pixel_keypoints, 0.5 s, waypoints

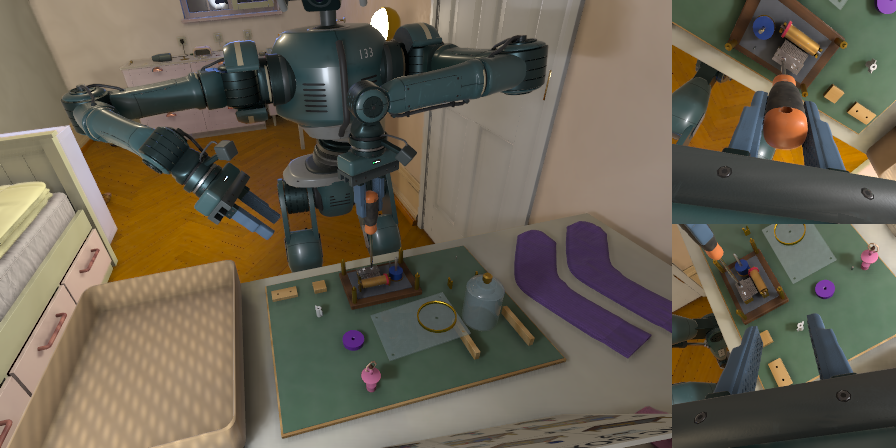R -120 -1 673, 76 57 30, -8 55 -83, 41. L 67 -34 750, 7 83 55, -83 35 -43, 30. Base. Camera 590, -7 -84 -55

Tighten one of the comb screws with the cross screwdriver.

R376438500 L531395506528479517537475494
